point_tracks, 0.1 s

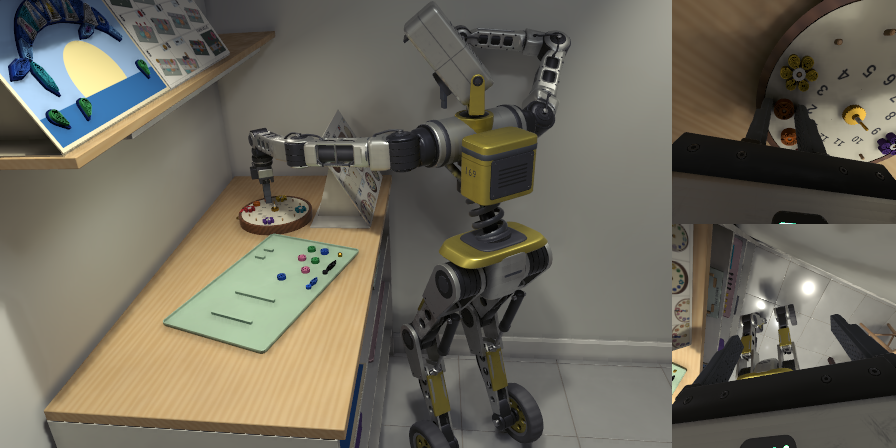R 408 -405 1953, 7 90 44, 90 -25 36, 110. L -231 -89 2000, 7 90 43, 23 41 -88, 29. Base. Camera 823, -7 -90 -44
0: (459.1, 63.7, 1.900)
1: (441.8, 104.0, 1.929)
2: (474.3, 97.2, 1.976)
10: (262.3, 163.2, 1.948)
11: (267.7, 199.3, 1.979)
12: (265.8, 194.0, 2.022)
base: (0.000, 0.000, 0.000)

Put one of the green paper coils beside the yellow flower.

10: (261.8, 156.6, 1.935)
11: (267.2, 193.1, 1.965)
12: (265.3, 187.8, 2.009)
